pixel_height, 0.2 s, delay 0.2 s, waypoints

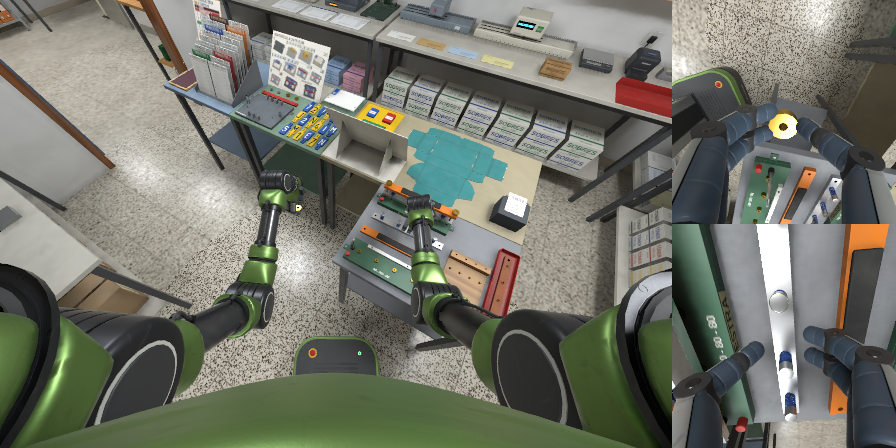R 314 893 515, 0 100 -1, -50 0 -87, 37, tips 0 -28 145, 12 26 147, -12 27 147. L -150 779 526, 0 100 0, 37 0 93, 18, tips 0 20 145, 12 -15 147, -12 -17 146. Base. Camera 961, 0 87 50, 100 0 0

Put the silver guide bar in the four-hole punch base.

R406228020500500500504t500498500i500502500m500502500 L296206183500501500485t500490497i500509497m500509497 B500500501
